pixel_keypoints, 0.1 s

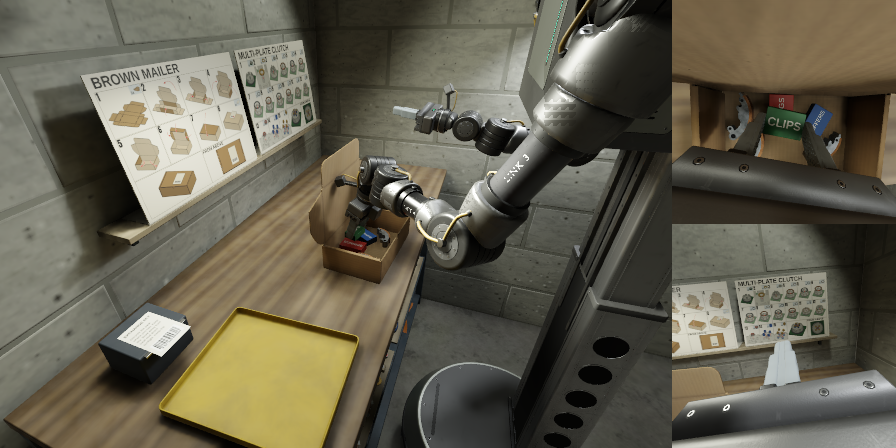R 185 -341 1043, -88 -32 35, 47 -57 67, 0. L 57 15 984, -21 69 69, 60 -47 65, 50. Base. Camera 604, -3 -85 -52

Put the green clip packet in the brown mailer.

R599343500559332500561328500 L527472527523512517511526522 B500500500
